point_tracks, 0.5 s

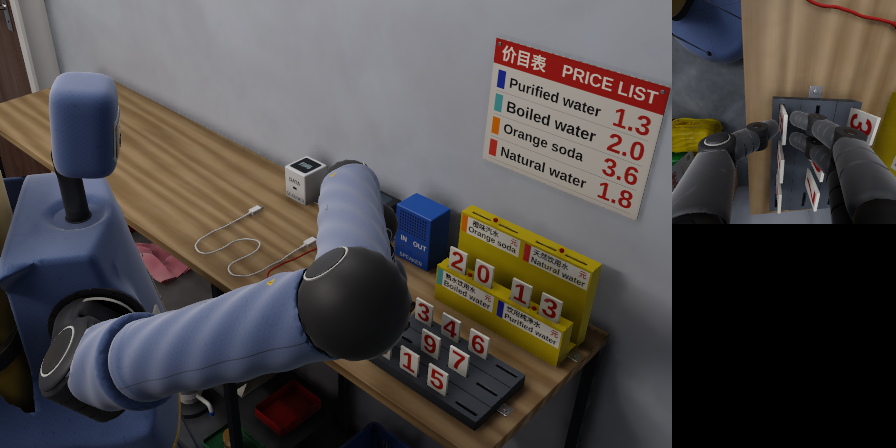R 89 207 1426, 9 78 62, 70 -49 52, 13, tips 0 -18 177, 15 17 178, -15 18 178. Base. Camera 1884, -1 -83 -55
0: (378.7, 286.4, 1.352)
1: (376.3, 338.3, 1.417)
2: (388.1, 328.2, 1.434)
3: (0.000, -0.018, 0.177)
4: (0.015, 0.017, 0.178)
5: (-0.015, 0.018, 0.178)
base: (0.000, 0.000, 0.000)

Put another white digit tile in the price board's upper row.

0: (378.4, 290.2, 1.357)
1: (378.4, 339.6, 1.425)
2: (385.5, 333.5, 1.436)
3: (0.000, -0.012, 0.177)
4: (0.015, 0.011, 0.179)
5: (-0.015, 0.010, 0.178)
